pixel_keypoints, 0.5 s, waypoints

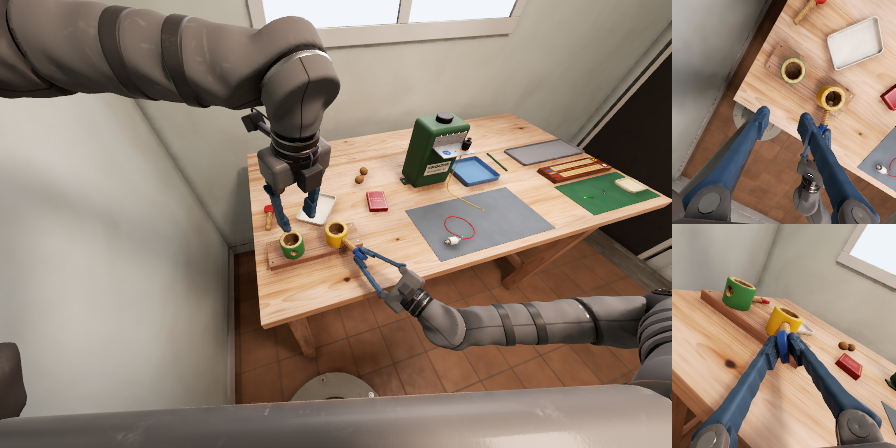R 71 86 606, -67 -54 52, 59 -81 -8, 11. L -77 -16 443, -13 56 82, 76 -48 45, 42. Camera 573, 0 -65 -76

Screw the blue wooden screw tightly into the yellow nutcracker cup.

R561591501523547485526545519 L459418500473476500447498500
